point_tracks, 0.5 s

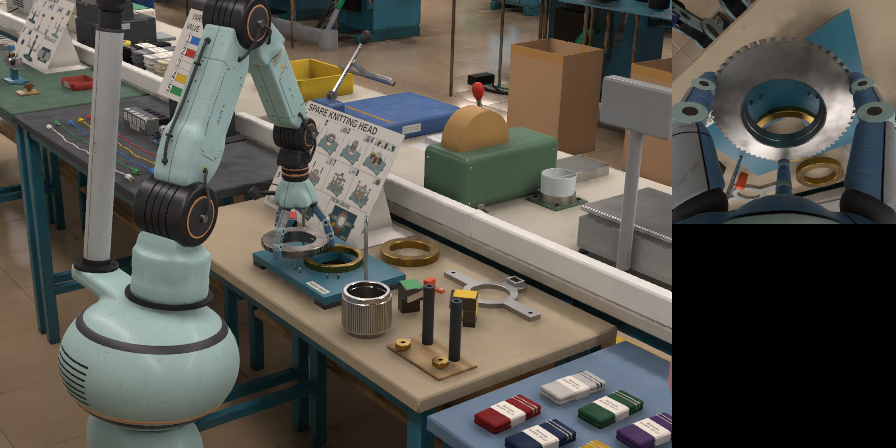R -90 39 2313, -1 93 36, 47 -31 82, 141, tips 0 -80 146, 68 39 147, -68 39 147. Base. Camera 937, 0 -94 -35
0: (294.4, 189.6, 2.270)
1: (276.2, 252.6, 2.246)
2: (312.6, 228.9, 2.379)
3: (0.000, -0.080, 0.146)
4: (0.068, 0.039, 0.147)
5: (-0.068, 0.039, 0.147)
base: (0.000, 0.000, 0.000)

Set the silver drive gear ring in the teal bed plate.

0: (330.2, 187.5, 2.276)
1: (314.3, 249.2, 2.259)
2: (345.9, 227.7, 2.379)
3: (0.000, -0.045, 0.151)
4: (0.022, 0.010, 0.150)
5: (-0.022, 0.011, 0.150)
